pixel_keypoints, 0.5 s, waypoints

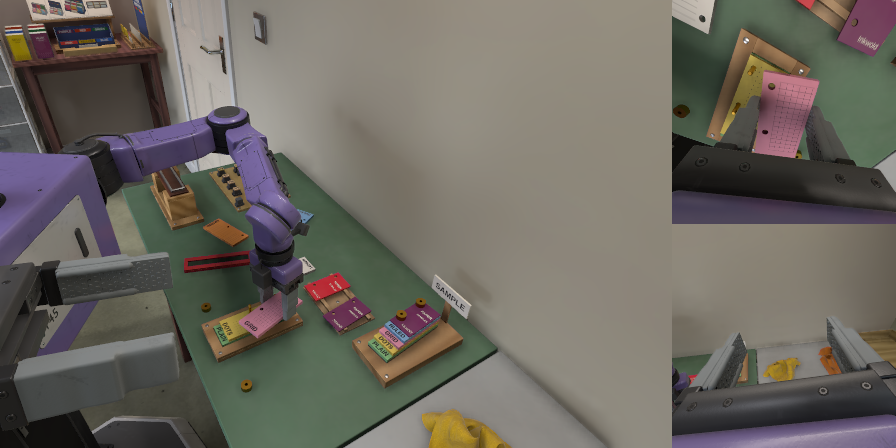R -121 57 287, 93 -12 34, 36 38 -85, 94. L -114 158 849, -4 82 58, 77 40 -51, 53. Base. Camera 708, 4 -81 -59

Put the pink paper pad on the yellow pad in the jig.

R116685500 L426538521437622515422592524 B500500500
